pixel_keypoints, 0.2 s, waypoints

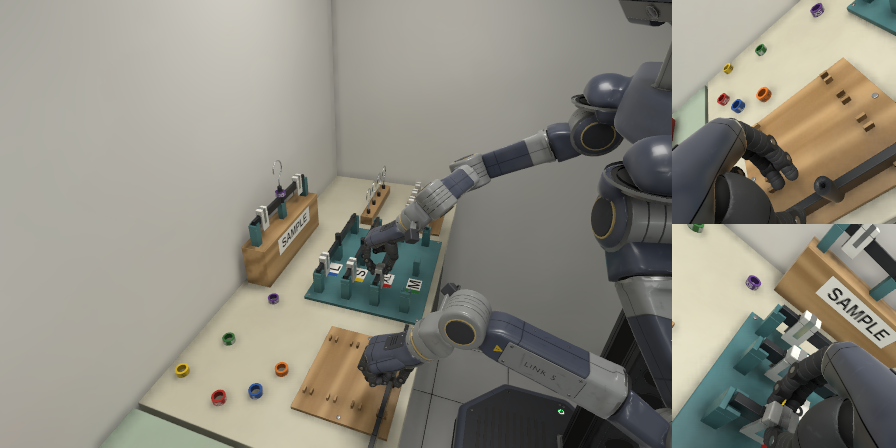R 107 111 979, 2 85 53, -93 -18 32, 13, tips 15 31 124, 24 59 125, 7 59 125, -11 43 56, -22 42 51. L 96 289 738, 3 85 53, 94 16 -31, 22, tips 15 -28 125, 24 -66 126, 6 -65 125, -10 -40 66, -21 -39 60. Base. Camera 698, -3 -85 -52

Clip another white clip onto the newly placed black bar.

R544501497546563499539561495t502519494i498491497m499490497r500500500l501499501 L551661500562733499537722501t500500500i500500500m500500500r500500499l500500500 B500500500
